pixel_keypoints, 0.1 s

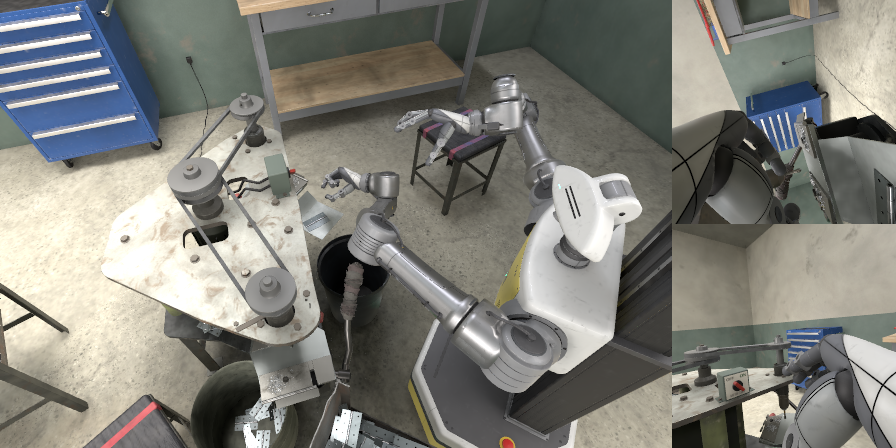R 210 -213 997, -70 64 31, -65 -75 9, 104, tips 9 -10 133, 25 112 135, 7 113 135, -11 113 131. L -38 -114 1310, -87 45 18, 29 78 -55, 19, tips 15 -26 126, 18 -76 128, 7 -47 77, -10 -44 69. Camera 1634, -5 -63 -78

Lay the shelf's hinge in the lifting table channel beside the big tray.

R612331500 L515426510491465507485449510t499506498i499495496m500500503r500500503
